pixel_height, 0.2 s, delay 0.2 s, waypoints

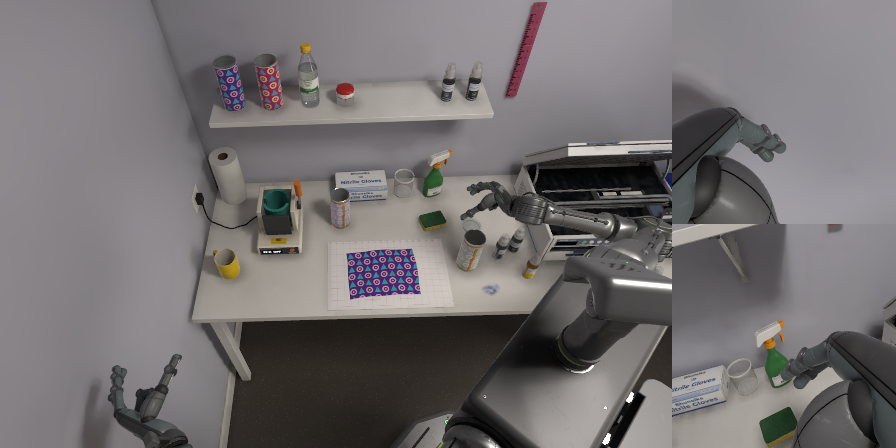R 402 1130 968, -67 71 23, 38 6 93, 110, tips 18 -8 148, 28 119 149, 8 120 149, -12 48 78, -25 46 71. L -426 912 346, -8 2 100, 96 -28 9, 114, tips 18 13 147, 28 -124 148, 8 -124 149, -12 -47 79, -26 -46 71. Camera 1446, -3 79 62, 100 3 0

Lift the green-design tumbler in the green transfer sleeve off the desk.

R486225242502511500501t500500500i500500500m500501500r500500500l500500500 L146367533500500500500t500500500i500500500m500500500r500500501l500500500
